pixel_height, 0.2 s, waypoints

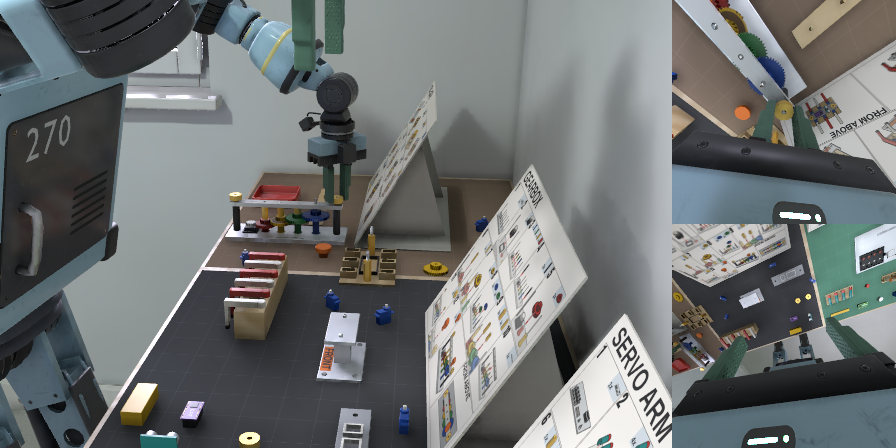R -16 121 857, 0 100 0, -24 0 -97, 110. L 3 504 1523, -1 100 0, 83 0 55, 25. Base. Camera 600, 0 35 94, 100 0 0

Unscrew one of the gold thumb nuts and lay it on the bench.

R319050478 L336194095501445501489 B500500500
